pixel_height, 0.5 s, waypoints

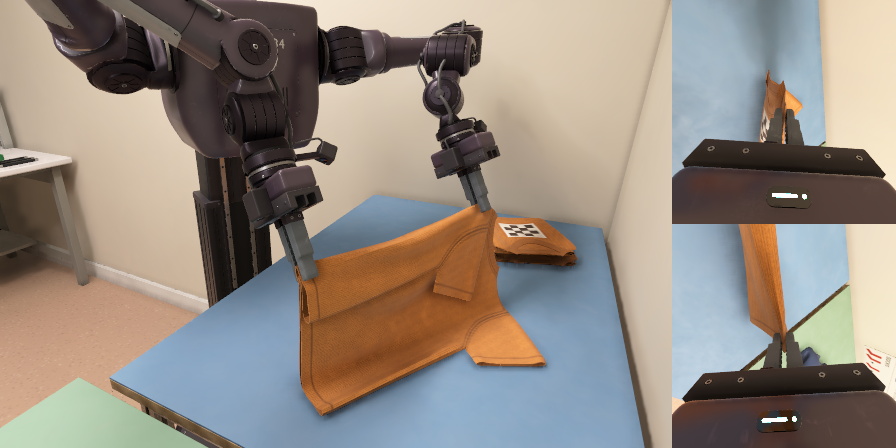R -40 246 459, 31 86 -40, 54 -51 -67, 6. L 262 246 703, 31 87 -39, 54 -50 -68, 4. Base. Camera 431, 0 37 93, 100 0 0

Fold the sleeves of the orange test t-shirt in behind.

R302272180501499500501 L477207180500500500497 B500500500
